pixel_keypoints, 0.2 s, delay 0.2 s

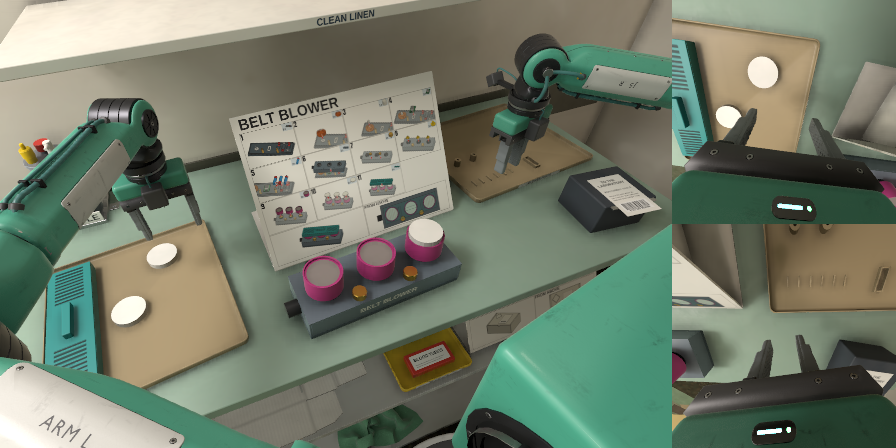R 355 -126 806, 4 72 70, 83 -42 38, 34. L -299 2 715, 5 71 70, 92 -31 25, 78. Base. Camera 610, -4 -71 -70

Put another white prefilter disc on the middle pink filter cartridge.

R686328500661415500678401500 L296453589345511579294534581 B500500500
